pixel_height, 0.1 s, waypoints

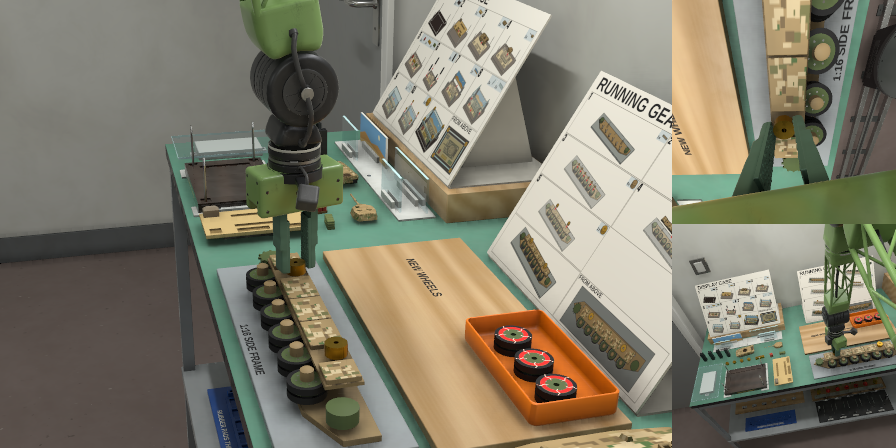R -49 524 1099, 0 100 0, -89 0 -46, 24. Base. Camera 580, 0 39 92, 100 0 0

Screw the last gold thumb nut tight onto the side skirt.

R295268057500536500476 B500499500
